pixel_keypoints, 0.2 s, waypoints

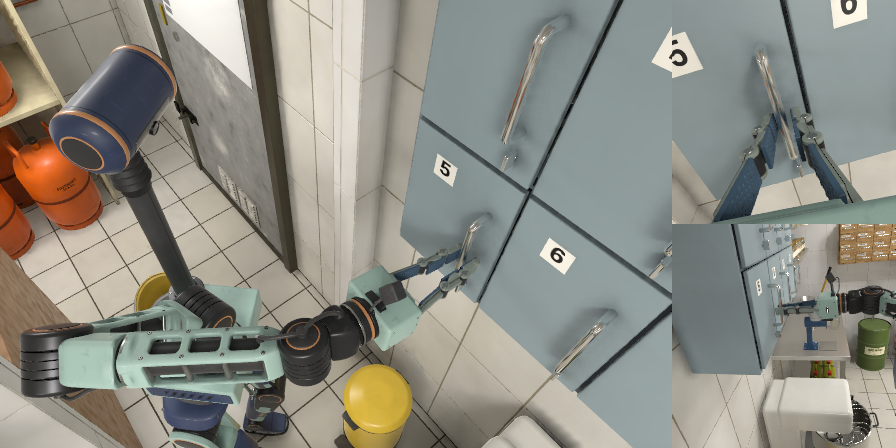R 191 59 756, 82 -39 41, 56 66 -50, 21. Camera 2151, 0 -61 -79

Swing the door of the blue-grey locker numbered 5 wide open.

R562607498617548491626561505
